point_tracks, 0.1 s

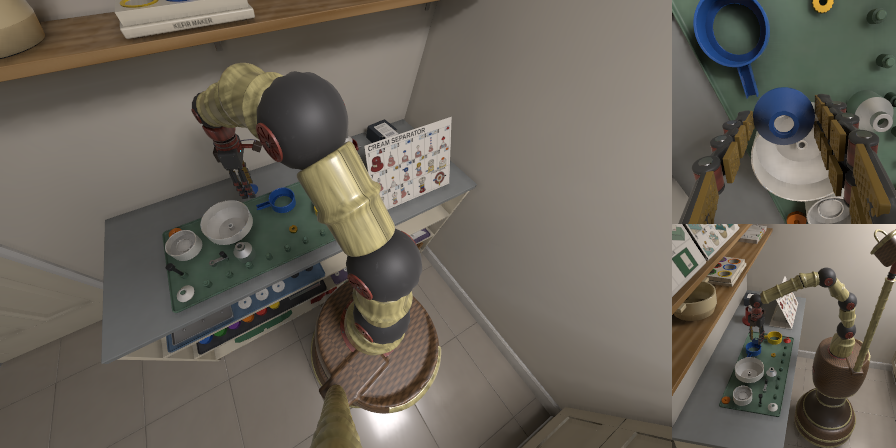R -309 -132 787, -1 54 84, 15 84 -53, 57. Base. Camera 820, 0 -53 -85
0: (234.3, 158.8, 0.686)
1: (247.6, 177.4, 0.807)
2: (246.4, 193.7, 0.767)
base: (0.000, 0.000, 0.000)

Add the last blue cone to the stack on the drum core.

0: (248.4, 148.0, 0.697)
1: (259.3, 168.3, 0.818)
2: (259.4, 182.6, 0.781)
